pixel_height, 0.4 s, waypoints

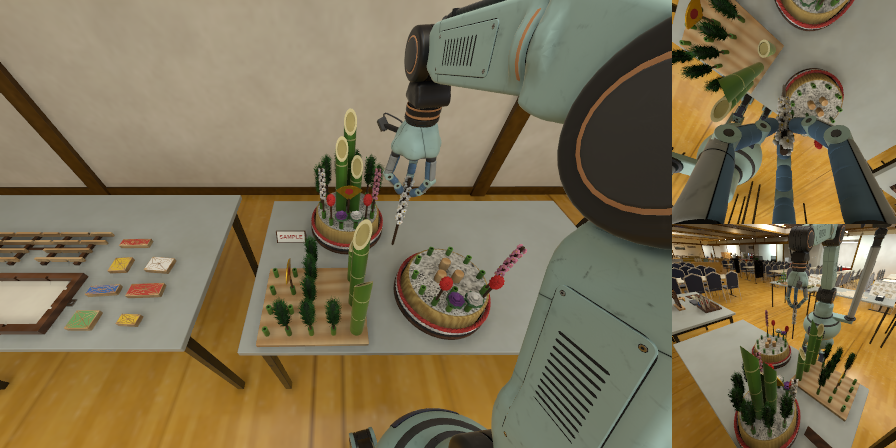R 158 356 441, 3 100 -4, 99 -3 16, 16, tips 0 -15 146, 13 8 146, -15 9 146. Base. Camera 817, 0 73 68, 100 0 0

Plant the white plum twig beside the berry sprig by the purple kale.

R447230380500500499486t500510495i486494493m513493493
